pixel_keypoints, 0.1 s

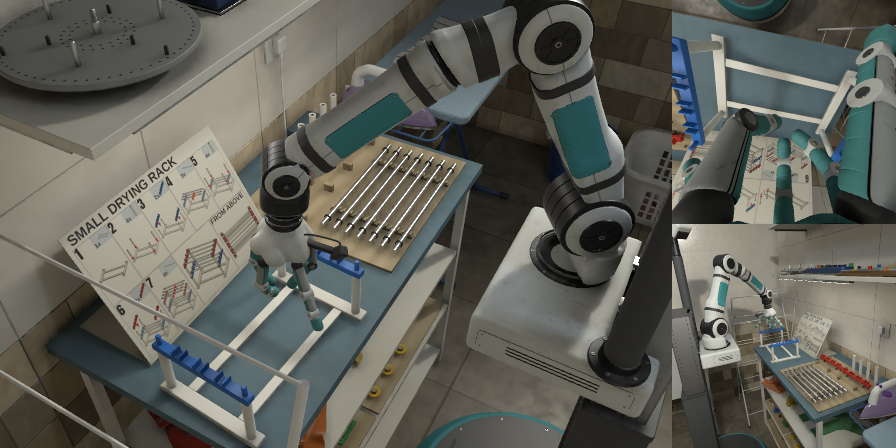R -95 103 1151, -8 73 68, -96 13 -25, 20, tips 0 -18 146, 111 -36 131, 11 15 147, -11 14 147, -113 -37 129. Base. Camera 1921, 0 -75 -67

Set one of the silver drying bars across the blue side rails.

R467495535477566532451569533t500500500i502499498m500500500r500500500l500500500 B500500500
